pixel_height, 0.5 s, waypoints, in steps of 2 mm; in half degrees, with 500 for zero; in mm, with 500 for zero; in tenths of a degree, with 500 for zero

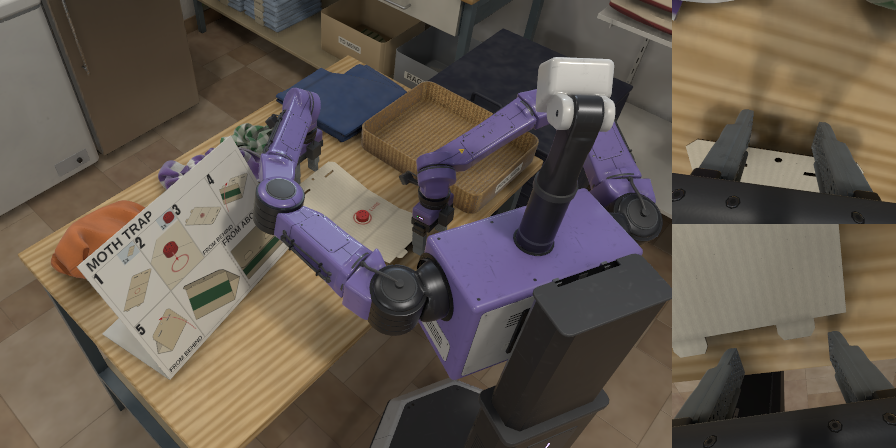R 228 1090 912, 6 100 -5, 65 0 76, 79. L -73 1087 1127, 0 100 0, 65 0 76, 57. Base. Camera 1921, 1 75 66, 100 -1 0

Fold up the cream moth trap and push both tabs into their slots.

R424249412477500473500 L303172415500500500467 B500500500
